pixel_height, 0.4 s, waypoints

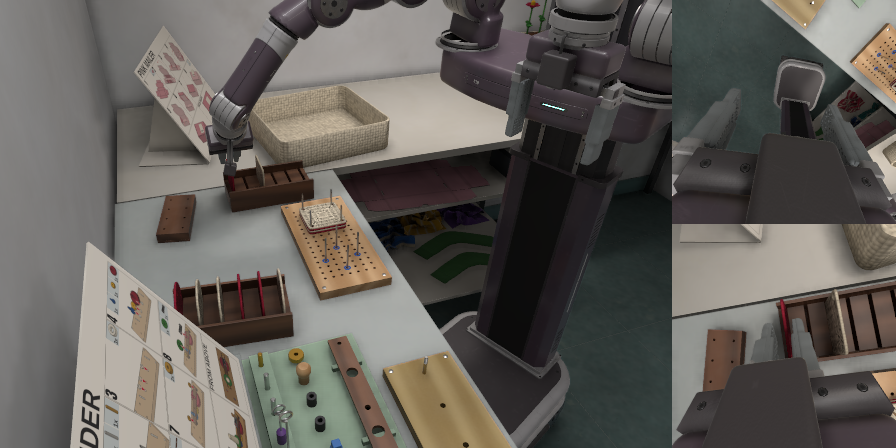R -246 586 1103, -20 77 60, 95 -1 32, 20. L 275 298 613, 0 100 0, -68 0 73, 94. Base. Camera 718, 0 58 82, 100 -1 0

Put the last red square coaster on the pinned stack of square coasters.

R228165099500500500500 L550137419 B500500500
